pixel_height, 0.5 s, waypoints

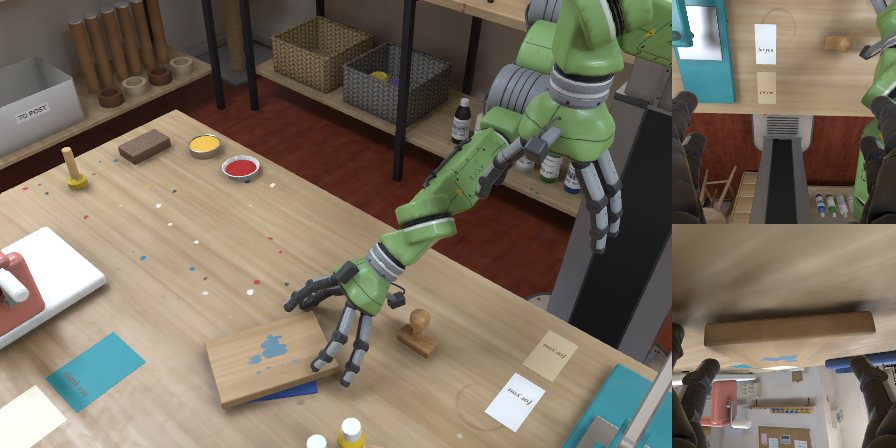R -41 767 621, -68 67 -31, 36 -6 -93, 126, tips 19 -82 142, 18 93 135, -18 65 148, -18 -65 148. L 247 471 574, 0 100 0, -75 0 66, 126, tips 18 74 147, 18 -74 147, -18 -74 147, -18 74 147. Camera 793, 0 65 76, 100 1 0

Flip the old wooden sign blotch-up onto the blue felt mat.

R324304086499500500500t500497498i500503497m500515496r500485496 L544205322
